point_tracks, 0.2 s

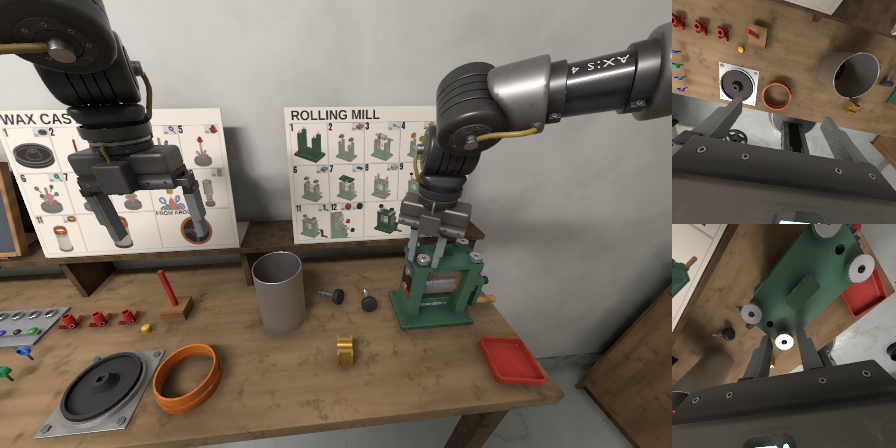R 173 65 493, 0 85 52, 88 25 -41, 34. L -268 8 381, 0 86 52, 100 -5 8, 110. Base. Camera 497, 0 -85 -52
0: (435.6, 201.0, 0.430)
1: (409.1, 251.9, 0.504)
2: (437.3, 260.2, 0.482)
10: (124.7, 148.7, 0.319)
11: (203.4, 226.1, 0.387)
12: (113.4, 230.5, 0.376)
base: (0.000, 0.000, 0.000)

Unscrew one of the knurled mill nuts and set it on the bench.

0: (435.7, 201.0, 0.431)
1: (413.0, 248.7, 0.513)
2: (433.9, 263.8, 0.473)
10: (124.9, 148.8, 0.319)
11: (203.5, 226.0, 0.387)
12: (113.6, 230.5, 0.376)
